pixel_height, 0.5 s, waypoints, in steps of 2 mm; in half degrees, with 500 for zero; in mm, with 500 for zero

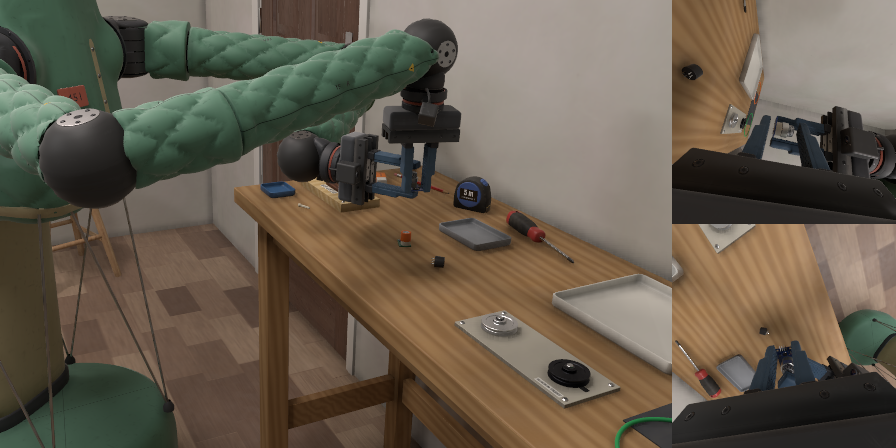R 136 334 1082, -1 100 4, -98 0 -20, 21. L 129 333 1104, 86 1 -52, 2 -100 1, 37. Camera 1288, 1 35 94, 100 -3 0

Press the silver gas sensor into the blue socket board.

R415183477500501500479 L400173479500500502507
